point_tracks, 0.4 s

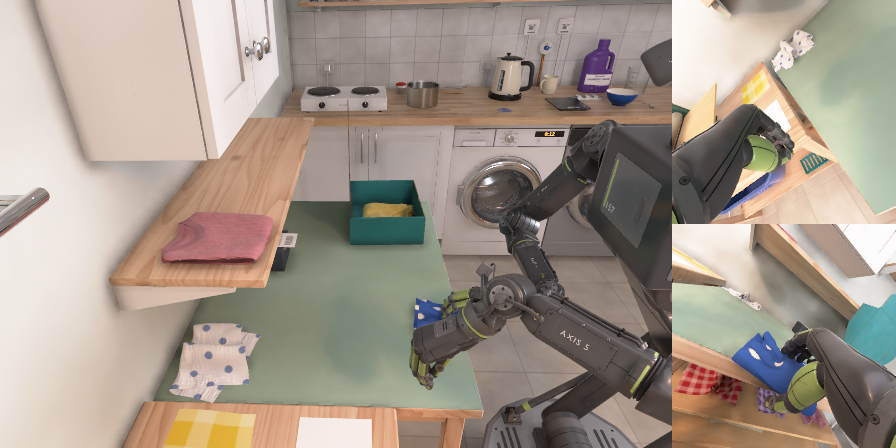R 308 251 1128, -60 67 44, -78 -60 -15, 69, tips 15 5 125, 21 88 125, 4 89 125, -13 89 122, -27 88 110. L 173 268 819, 3 86 50, 99 4 -12, 0, tips 15 -42 124, 22 -51 126, 4 -50 125, -13 -51 121, -28 -53 109. Base. Camera 1625, -3 -86 -51
0: (493.8, 294.3, 1.075)
1: (470.7, 332.7, 1.135)
2: (444.5, 312.6, 1.121)
3: (0.015, 0.005, 0.125)
4: (0.021, 0.088, 0.125)
5: (0.004, 0.089, 0.125)
6: (-0.013, 0.089, 0.122)
7: (-0.027, 0.088, 0.110)
10: (435.6, 319.9, 0.759)
11: (435.6, 370.0, 0.818)
12: (424.5, 369.1, 0.821)
13: (0.015, -0.042, 0.124)
14: (0.022, -0.051, 0.126)
15: (0.004, -0.050, 0.125)
16: (-0.013, -0.051, 0.121)
17: (-0.028, -0.053, 0.109)
base: (0.000, 0.000, 0.000)

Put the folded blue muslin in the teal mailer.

0: (495.3, 293.3, 1.073)
1: (470.6, 330.7, 1.133)
2: (447.5, 312.9, 1.121)
3: (0.015, 0.009, 0.125)
4: (0.021, 0.082, 0.125)
5: (0.004, 0.082, 0.125)
6: (-0.013, 0.084, 0.122)
7: (-0.028, 0.086, 0.110)
10: (435.7, 319.9, 0.759)
11: (435.6, 370.0, 0.818)
12: (424.5, 369.2, 0.821)
13: (0.015, -0.044, 0.123)
14: (0.021, -0.048, 0.125)
15: (0.004, -0.049, 0.125)
16: (-0.013, -0.051, 0.122)
17: (-0.028, -0.054, 0.109)
